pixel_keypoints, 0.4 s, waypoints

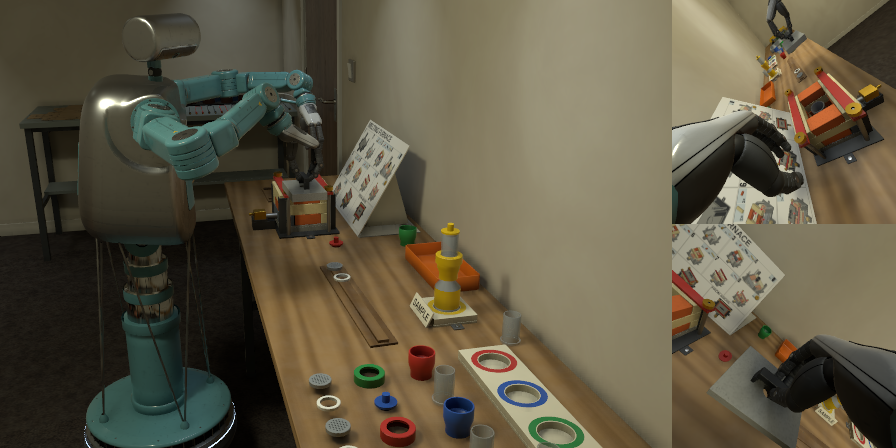R -81 -123 1770, 0 95 32, 97 -7 21, 9, tips 15 34 124, 21 58 125, 4 59 125. L -80 -248 2254, 0 95 32, -48 -28 83, 34, tips 16 -22 124, 21 -72 126, 4 -71 125. Base. Camera 699, -1 -95 -32

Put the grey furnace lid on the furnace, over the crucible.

R465339582462405581469404579t501514496i499491497m500496498 L474329500470382502479386498t500501500i500500500m500499500 B500500500
